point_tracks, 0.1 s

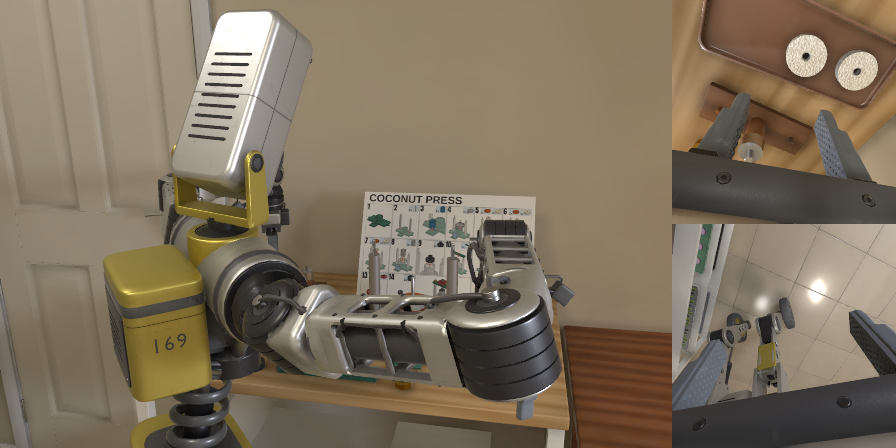R 222 224 947, 3 95 30, 37 27 -89, 110. L -160 74 1778, 4 95 30, -6 -30 95, 59. Base. Camera 720, -3 -95 -30
0: (500.2, 306.1, 0.911)
1: (470.9, 365.0, 1.005)
2: (526.1, 410.5, 0.890)
10: (269.9, 207.1, 1.741)
11: (273.3, 246.8, 1.815)
12: (272.5, 257.2, 1.740)
base: (0.000, 0.000, 0.000)

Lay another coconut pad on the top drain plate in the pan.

0: (500.2, 306.1, 0.911)
1: (470.9, 365.0, 1.005)
2: (526.2, 410.4, 0.890)
10: (259.6, 217.1, 1.767)
11: (263.3, 255.7, 1.841)
12: (262.0, 266.5, 1.767)
